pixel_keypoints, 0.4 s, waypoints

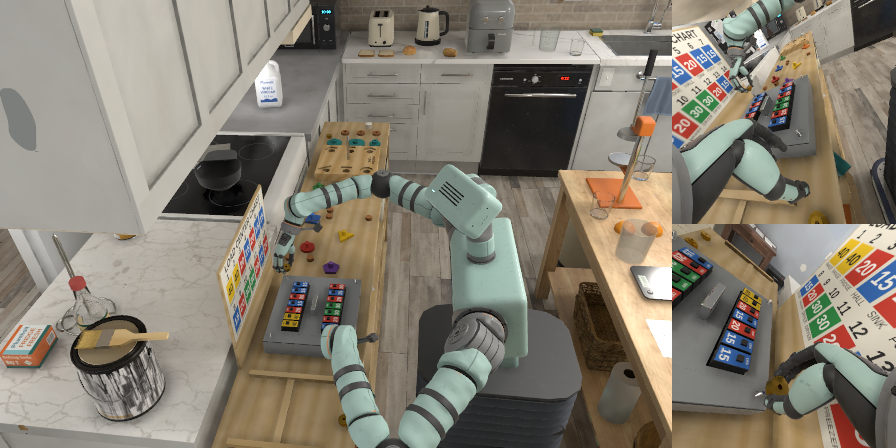R -160 138 1645, 4 81 59, -61 48 -63, 21, tips 14 22 104, 20 55 105, 6 56 105. L 26 337 1357, 28 71 65, 42 51 -75, 31, tips 13 -9 105, 13 -69 106, 5 -36 62. Base. Camera 2012, -4 -81 -58

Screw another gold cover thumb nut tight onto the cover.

R446518500452560497447566503t502517495i499490497m500493497 L498681466517708491503699477t500495500i500506500m500500499 B500500500
